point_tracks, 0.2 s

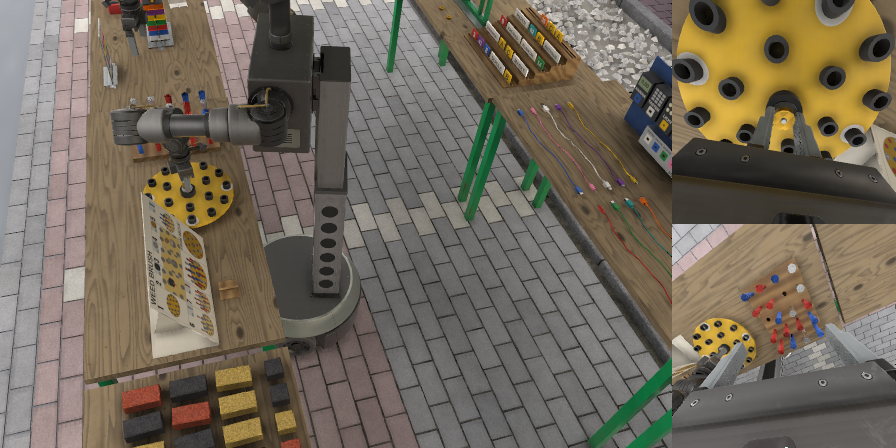R -686 -633 2001, -4 65 75, 0 -76 66, 110. L -526 -140 2022, -4 66 75, 44 69 -58, 27. Base. Camera 2343, 4 -65 -75
0: (130.3, 9.0, 1.911)
1: (133.7, 51.7, 1.959)
2: (142.2, 31.2, 2.044)
10: (180.0, 158.0, 1.932)
11: (187.5, 187.6, 2.009)
12: (183.6, 179.0, 2.036)
base: (0.000, 0.000, 0.000)

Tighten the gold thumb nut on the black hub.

0: (130.2, 9.0, 1.911)
1: (133.7, 51.7, 1.959)
2: (142.1, 31.2, 2.045)
10: (179.8, 157.8, 1.933)
11: (184.2, 186.4, 2.012)
12: (186.3, 179.9, 2.034)
